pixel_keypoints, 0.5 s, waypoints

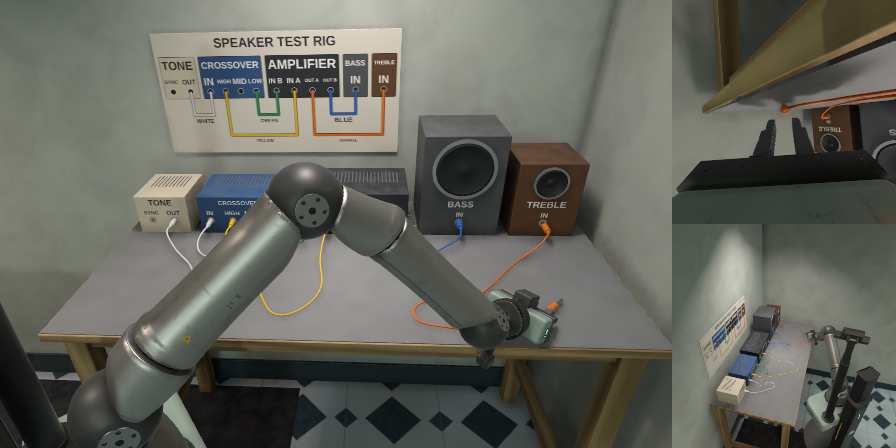R 395 166 889, 72 2 69, -64 -36 68, 23. Base. Camera 1431, -3 -87 -49

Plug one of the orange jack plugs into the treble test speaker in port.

R686633543 B500500500
